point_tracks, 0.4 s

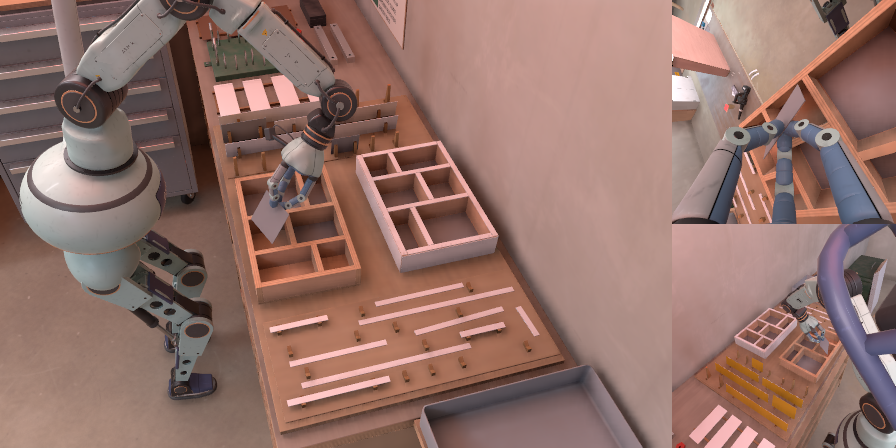R -123 -47 1358, -51 80 32, 65 11 75, 0, tips 0 -8 146, 6 4 146, -6 4 146. Base. Camera 1079, 0 -70 -72
0: (304.8, 153.9, 1.320)
1: (273.8, 200.3, 1.351)
2: (280.5, 201.6, 1.366)
3: (0.000, -0.008, 0.146)
4: (0.006, 0.004, 0.146)
5: (-0.006, 0.004, 0.146)
base: (0.000, 0.000, 0.000)

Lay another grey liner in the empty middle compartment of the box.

0: (306.7, 159.7, 1.332)
1: (274.4, 204.7, 1.362)
2: (281.0, 206.2, 1.377)
3: (0.000, 0.001, 0.141)
4: (-0.005, -0.004, 0.139)
5: (0.004, -0.003, 0.140)
